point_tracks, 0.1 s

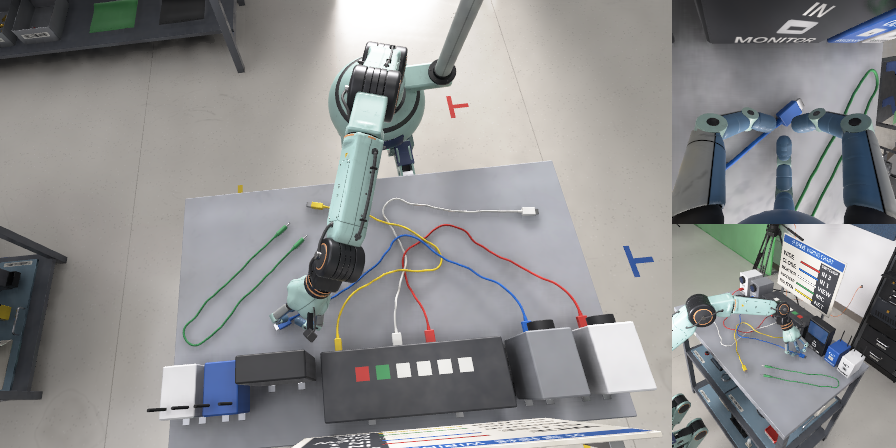R -103 210 930, -44 57 70, -80 -60 -1, 20, tips 0 -18 133, 15 9 132, -15 9 132. Base. Camera 948, -7 -39 -92
0: (310.2, 292.1, 0.846)
1: (296.3, 321.6, 0.930)
2: (282.2, 311.0, 0.929)
3: (0.000, -0.018, 0.133)
4: (0.015, 0.009, 0.132)
5: (-0.015, 0.009, 0.132)
base: (0.000, 0.000, 0.000)

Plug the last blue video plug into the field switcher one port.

0: (308.8, 293.5, 0.848)
1: (295.2, 323.0, 0.932)
2: (280.8, 312.2, 0.932)
3: (0.000, -0.019, 0.133)
4: (0.016, 0.010, 0.133)
5: (-0.015, 0.009, 0.133)
